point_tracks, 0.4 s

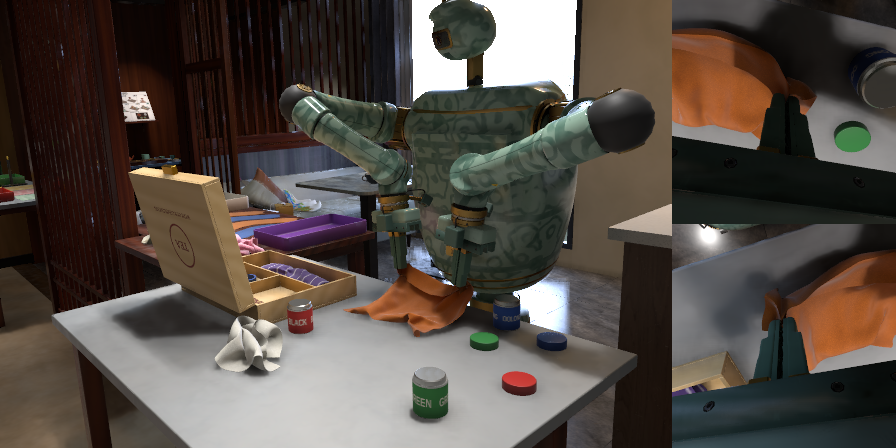R 144 87 1254, 11 99 8, 61 0 -80, 2. L 246 111 1122, -7 95 29, 62 27 -74, 2. Base. Camera 437, -5 -98 -21
0: (393.8, 208.7, 1.245)
1: (395.8, 261.8, 1.263)
2: (402.6, 262.3, 1.246)
10: (466.3, 221.0, 1.087)
11: (462.4, 280.2, 1.114)
12: (453.8, 276.5, 1.130)
base: (0.000, 0.000, 0.000)

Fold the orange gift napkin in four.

0: (393.4, 207.5, 1.244)
1: (395.1, 260.6, 1.262)
2: (402.5, 261.2, 1.244)
10: (466.2, 219.7, 1.086)
11: (462.7, 279.2, 1.111)
12: (453.2, 275.1, 1.129)
